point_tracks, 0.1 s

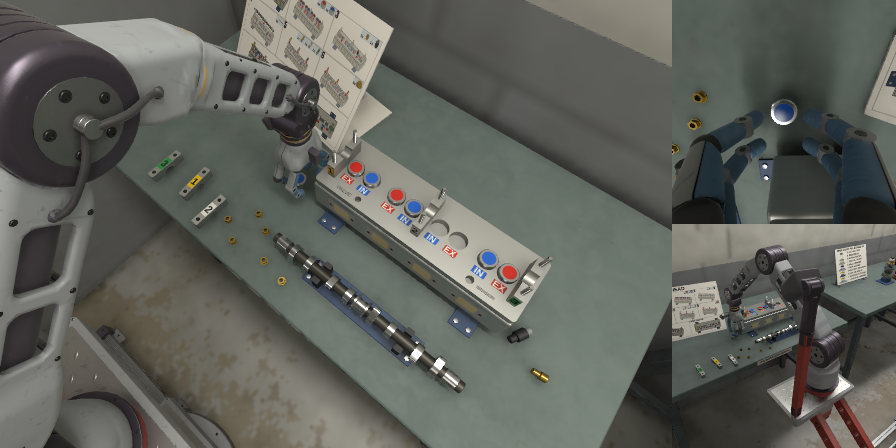R -71 -102 835, 2 43 90, 64 -70 32, 44, tips 19 -30 147, 18 30 147, -18 30 146, -18 -30 146. Base. Camera 1639, -1 -42 -91
0: (296.9, 143.1, 0.726)
1: (292.9, 186.3, 0.825)
2: (312.2, 167.3, 0.845)
3: (0.019, -0.030, 0.147)
4: (0.018, 0.030, 0.147)
5: (-0.018, 0.030, 0.146)
6: (-0.018, -0.030, 0.146)
base: (0.000, 0.000, 0.000)

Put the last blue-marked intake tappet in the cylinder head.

0: (297.6, 147.2, 0.738)
1: (294.0, 188.9, 0.837)
2: (312.2, 170.9, 0.856)
3: (0.019, -0.028, 0.147)
4: (0.018, 0.028, 0.147)
5: (-0.018, 0.029, 0.147)
6: (-0.018, -0.029, 0.147)
